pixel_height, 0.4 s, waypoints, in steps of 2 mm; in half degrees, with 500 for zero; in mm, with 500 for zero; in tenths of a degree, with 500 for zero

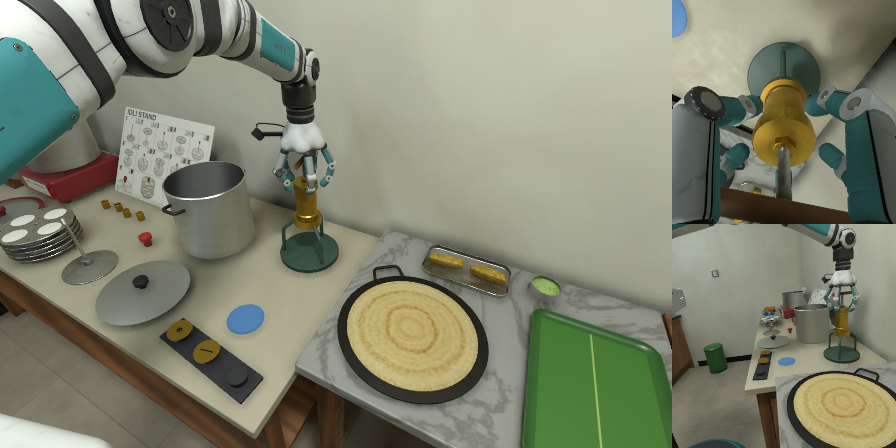R -76 392 709, 0 100 0, 81 0 59, 71, tips 0 -43 147, 41 -14 146, 26 35 147, -26 35 147, -42 -14 147. Base. Camera 1383, 0 59 81, 100 0 0

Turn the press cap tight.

R304180496500400500501t500501500i500500500m500500500r500500500l500500500
